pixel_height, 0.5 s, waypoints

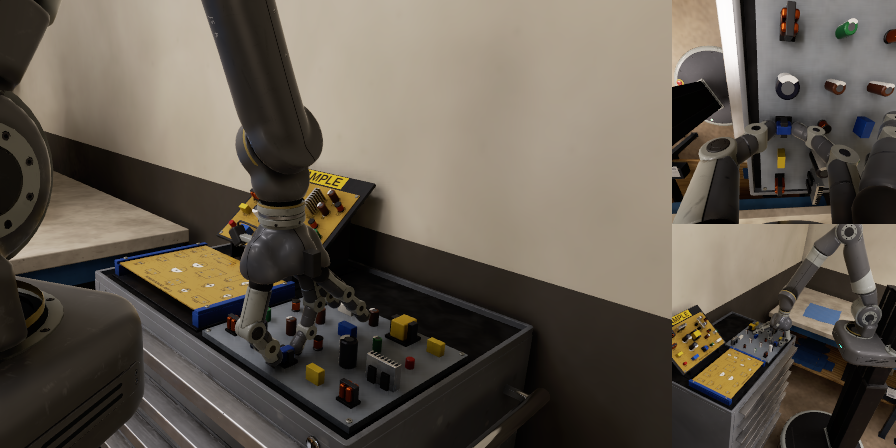R -50 350 654, 5 100 5, 70 -7 71, 18, tips 0 -22 176, 30 125 157, 0 19 178, -30 124 158. Base. Camera 378, 1 26 97, 100 -5 0

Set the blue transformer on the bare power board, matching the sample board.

R279318061500500500484t500513495i500485512m500482492r500485511 B500500500
